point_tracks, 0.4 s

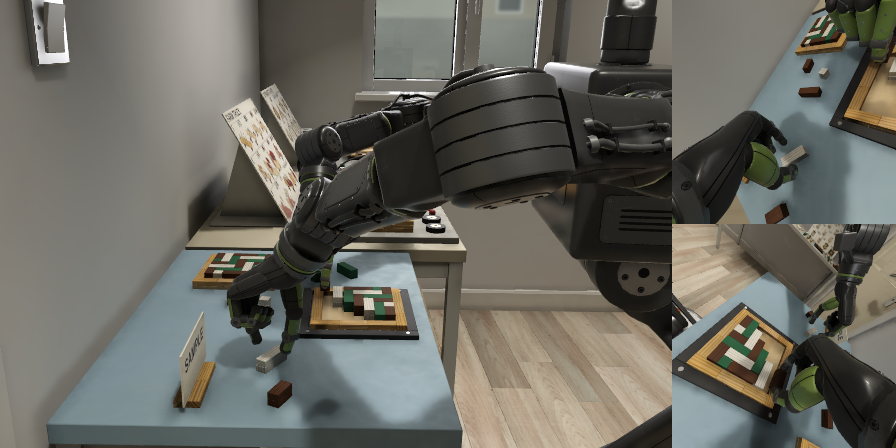R -17 85 1020, -1 96 28, -1 28 -96, 16, tips 15 24 124, 15 66 125, 6 45 63, -10 42 56, -22 42 51. L -87 154 827, 0 96 28, 84 15 -52, 20, tips 15 -23 124, 15 -71 125, 6 -44 74, -10 -40 66, -21 -39 60. Base. Camera 419, 1 -96 -28
0: (324.6, 204.0, 0.986)
1: (324.8, 270.6, 1.037)
2: (324.1, 278.6, 1.002)
3: (0.015, 0.024, 0.124)
4: (0.015, 0.066, 0.125)
5: (0.006, 0.045, 0.063)
6: (-0.010, 0.042, 0.056)
7: (-0.022, 0.042, 0.051)
10: (267.1, 253.5, 0.794)
11: (281.5, 342.3, 0.817)
12: (258.2, 334.8, 0.838)
13: (0.015, -0.023, 0.124)
14: (0.015, -0.071, 0.125)
15: (0.006, -0.044, 0.074)
16: (-0.010, -0.040, 0.066)
17: (-0.021, -0.039, 0.060)
base: (0.000, 0.000, 0.000)

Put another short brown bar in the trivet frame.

0: (324.9, 207.2, 0.988)
1: (324.9, 275.1, 1.032)
2: (324.5, 279.8, 1.012)
3: (0.016, 0.036, 0.121)
4: (0.017, 0.054, 0.122)
6: (-0.010, 0.043, 0.056)
10: (267.0, 253.4, 0.794)
11: (281.4, 342.1, 0.817)
12: (258.0, 334.6, 0.838)
14: (0.014, -0.071, 0.125)
16: (-0.010, -0.041, 0.066)
